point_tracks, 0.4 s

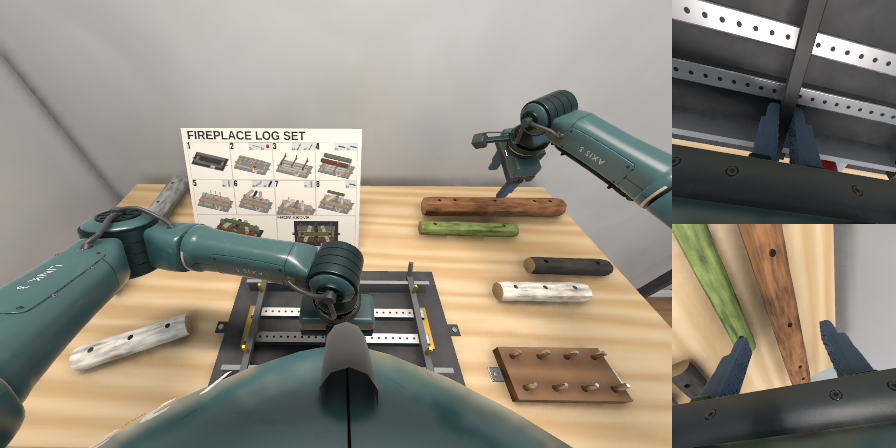R 405 -111 626, 17 39 90, 1 -92 40, 72. L 2 214 458, 0 74 67, 100 0 -1, 12. Base. Head 2 46. Camera 528, 0 -70 -72
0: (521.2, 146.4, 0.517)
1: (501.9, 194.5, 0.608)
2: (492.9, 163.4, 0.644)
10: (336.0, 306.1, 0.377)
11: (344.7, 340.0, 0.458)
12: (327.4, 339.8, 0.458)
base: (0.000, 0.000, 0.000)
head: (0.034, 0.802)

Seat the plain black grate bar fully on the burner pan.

0: (521.2, 146.3, 0.517)
1: (502.0, 194.5, 0.608)
2: (492.9, 163.3, 0.644)
10: (335.8, 312.9, 0.377)
11: (341.3, 341.6, 0.463)
12: (330.5, 341.5, 0.463)
